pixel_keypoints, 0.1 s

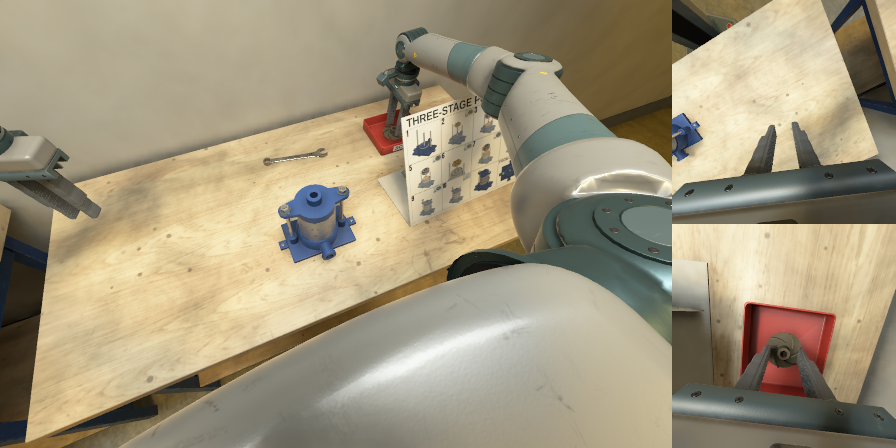R 198 -332 939, 0 50 86, -38 -80 47, 50. L -493 -26 535, 0 50 87, -100 5 -3, 30. Base. Head -28 60. Camera 687, 0 -50 -87

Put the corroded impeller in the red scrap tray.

R568286443 L186417499234479500260478499 E500500
